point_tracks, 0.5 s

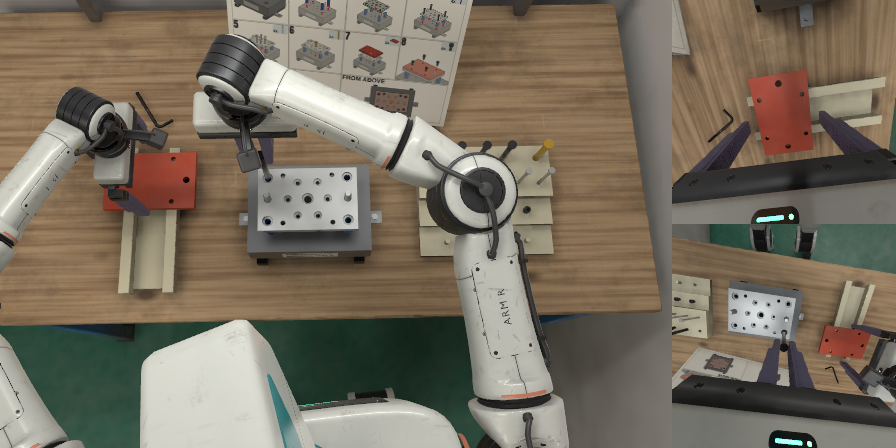R -116 -106 908, 0 25 97, -100 2 0, 15. L -350 -90 1086, 0 25 97, 2 97 -25, 128. Base. Camera 1104, 1 -25 -97
0: (248.0, 120.9, 0.792)
1: (270.6, 153.4, 0.908)
2: (247.6, 153.7, 0.908)
10: (119.7, 149.4, 0.969)
11: (140.3, 212.7, 1.067)
12: (145.1, 135.8, 1.104)
base: (0.000, 0.000, 0.000)

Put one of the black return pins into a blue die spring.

0: (249.3, 123.2, 0.799)
1: (270.0, 155.1, 0.916)
2: (249.7, 155.4, 0.916)
10: (121.4, 151.1, 0.976)
11: (141.5, 213.6, 1.075)
12: (146.1, 137.0, 1.111)
